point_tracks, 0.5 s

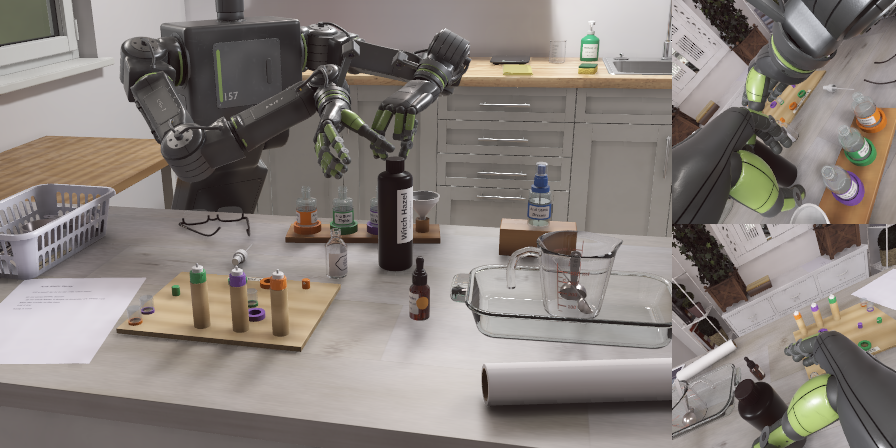R 52 -119 1334, 66 64 -39, -67 27 -69, 96, tips 15 -12 123, 21 106 124, 4 106 125, -13 107 122, -28 105 102. L 103 -131 1439, -12 98 18, 70 -4 71, 46, tips 15 -16 124, 24 -77 125, 6 -77 125, -10 -41 66, -21 -39 60. Base. Camera 512, -3 -95 -32
0: (319.2, 111.3, 1.380)
1: (386.8, 146.1, 1.374)
2: (342.8, 160.1, 1.293)
3: (0.015, -0.012, 0.123)
4: (0.021, 0.106, 0.124)
5: (0.004, 0.106, 0.125)
6: (-0.013, 0.107, 0.122)
7: (-0.028, 0.105, 0.102)
10: (400.2, 85.0, 1.418)
11: (402.8, 151.6, 1.463)
12: (379.4, 150.7, 1.416)
13: (0.015, -0.016, 0.124)
14: (0.024, -0.077, 0.125)
15: (0.006, -0.077, 0.125)
16: (-0.010, -0.041, 0.066)
17: (-0.021, -0.039, 0.060)
base: (0.000, 0.000, 0.000)

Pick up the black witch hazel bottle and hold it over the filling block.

0: (318.4, 122.0, 1.394)
1: (384.7, 156.9, 1.387)
2: (342.2, 170.8, 1.308)
3: (0.015, -0.008, 0.124)
4: (0.021, 0.097, 0.126)
5: (0.004, 0.101, 0.125)
6: (-0.013, 0.102, 0.122)
7: (-0.028, 0.102, 0.104)
10: (401.6, 85.4, 1.418)
11: (404.1, 151.9, 1.463)
12: (380.5, 151.2, 1.416)
13: (0.015, -0.017, 0.124)
15: (0.006, -0.079, 0.125)
17: (-0.021, -0.038, 0.060)
